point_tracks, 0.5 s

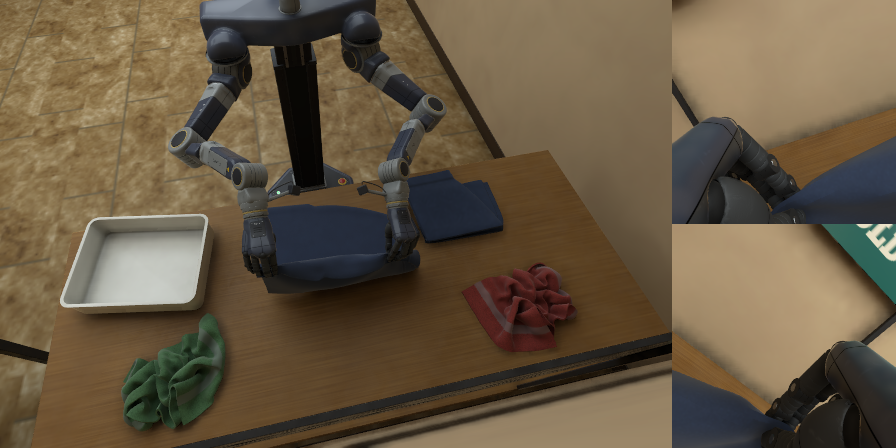R -160 115 889, 5 82 58, 21 56 -81, 0, tips 16 35 125, 22 50 125, 5 49 126, -12 47 122, -28 49 109. L 155 92 996, -14 85 51, -35 -53 78, 0, tips 15 -32 123, 21 -47 125, 4 -46 125, -12 -47 121, -27 -49 110. Base. Camera 1079, -1 -50 -86
0: (262.9, 230.6, 0.820)
1: (270.4, 266.7, 0.897)
2: (270.9, 272.1, 0.881)
3: (0.016, 0.035, 0.125)
4: (0.022, 0.050, 0.125)
5: (0.005, 0.049, 0.126)
6: (-0.012, 0.047, 0.122)
7: (-0.028, 0.049, 0.109)
10: (400.8, 219.1, 0.935)
11: (389.0, 253.7, 1.004)
12: (392.4, 258.0, 0.989)
13: (0.015, -0.032, 0.123)
14: (0.021, -0.047, 0.125)
15: (0.004, -0.046, 0.125)
16: (-0.012, -0.047, 0.121)
17: (-0.027, -0.049, 0.110)
base: (0.000, 0.000, 0.000)

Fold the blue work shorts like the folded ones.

0: (260.4, 205.2, 0.858)
1: (267.4, 242.8, 0.932)
2: (267.7, 247.3, 0.916)
3: (0.020, 0.074, 0.105)
4: (0.019, 0.028, 0.115)
5: (0.005, 0.037, 0.119)
10: (397.7, 205.7, 0.958)
11: (385.2, 240.7, 1.025)
12: (387.9, 244.7, 1.009)
13: (0.020, -0.066, 0.108)
14: (0.019, -0.028, 0.115)
15: (0.005, -0.037, 0.120)
17: (-0.027, -0.050, 0.110)
